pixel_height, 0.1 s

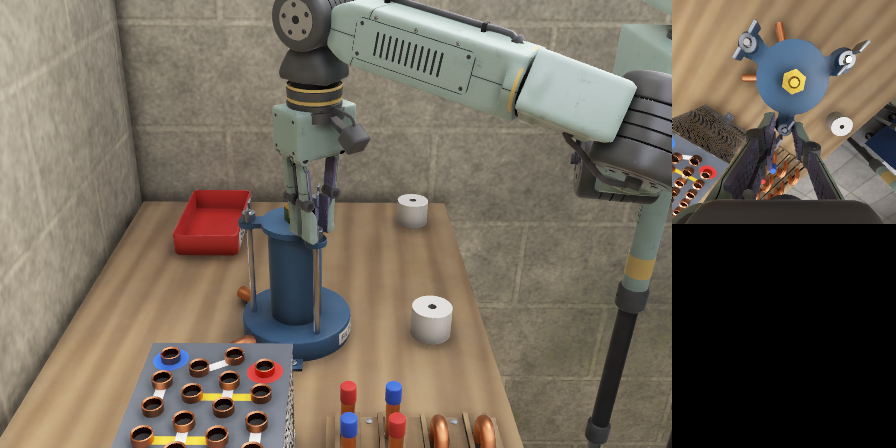R -24 375 753, 0 100 0, 79 1 62, 22. Base. Camera 568, 0 45 89, 100 0 0

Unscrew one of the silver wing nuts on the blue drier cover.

R315219193501436499499 B500500500
